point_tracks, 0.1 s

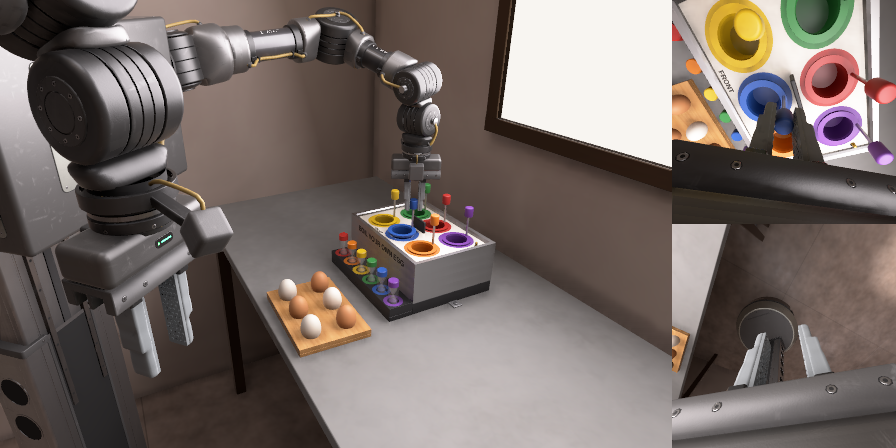R -149 104 422, 2 90 43, -39 41 -83, 33. L 186 -46 1172, 2 90 43, 99 3 -10, 19. Base. Camera 1459, -2 -90 -43
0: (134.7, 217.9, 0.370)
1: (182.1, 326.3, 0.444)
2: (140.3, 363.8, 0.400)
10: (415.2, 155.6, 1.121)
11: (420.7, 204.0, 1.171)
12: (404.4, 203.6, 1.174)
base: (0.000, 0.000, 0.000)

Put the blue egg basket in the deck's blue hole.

0: (134.2, 218.0, 0.370)
1: (181.8, 326.4, 0.444)
2: (140.0, 363.9, 0.400)
10: (415.2, 158.1, 1.124)
11: (419.4, 206.3, 1.174)
12: (405.6, 206.0, 1.177)
